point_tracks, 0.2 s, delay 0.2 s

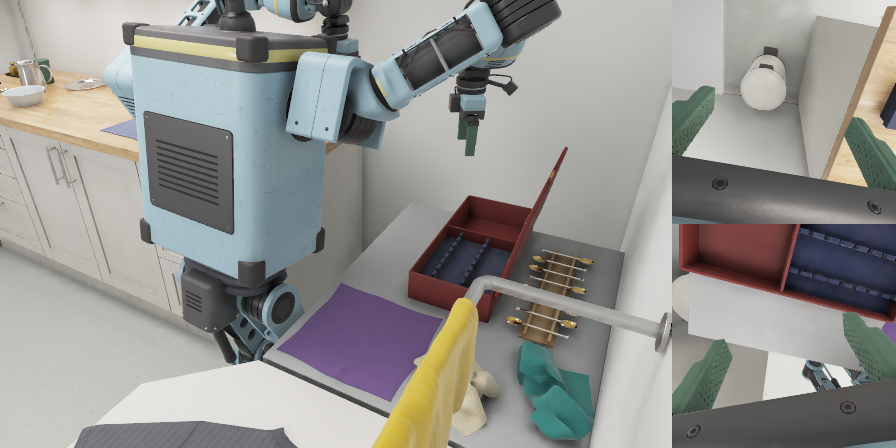R 305 -192 1198, 3 86 50, -5 50 -86, 94. L 1 -361 1339, 3 86 50, -83 -26 49, 110. Base. Camera 750, -2 -86 -50
0: (470.0, 90.6, 1.137)
1: (460.9, 132.8, 1.247)
2: (469.2, 150.6, 1.148)
10: (334.3, 37.9, 1.278)
11: (315.5, 82.6, 1.371)
12: (356.5, 89.0, 1.306)
base: (0.000, 0.000, 0.000)

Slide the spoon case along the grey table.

0: (476.4, 121.3, 1.165)
1: (472.5, 161.4, 1.266)
2: (469.6, 177.8, 1.186)
10: (334.4, 37.9, 1.278)
11: (315.5, 82.5, 1.370)
12: (356.6, 89.0, 1.306)
